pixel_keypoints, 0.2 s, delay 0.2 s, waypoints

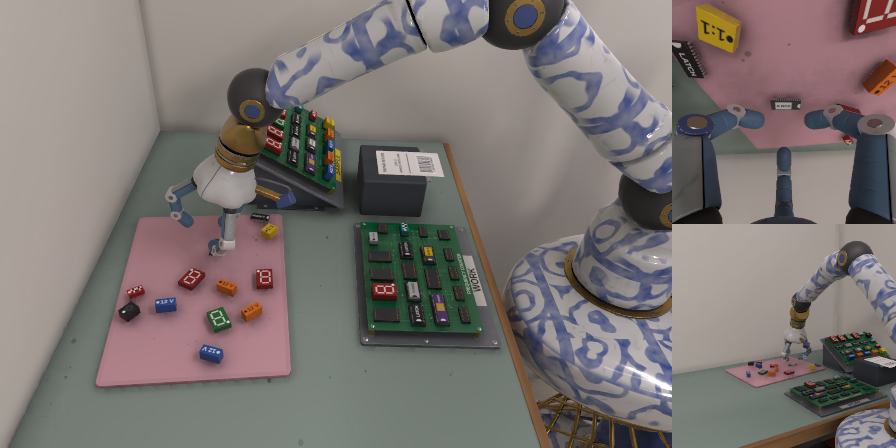R -199 13 846, -39 69 61, -54 37 -76, 49, tips 0 -32 134, 28 17 133, -28 16 133. Base. Camera 594, 6 -77 -63

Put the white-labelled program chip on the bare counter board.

R382426487388505485359513520t500510499i491494499m510494499 B500499500
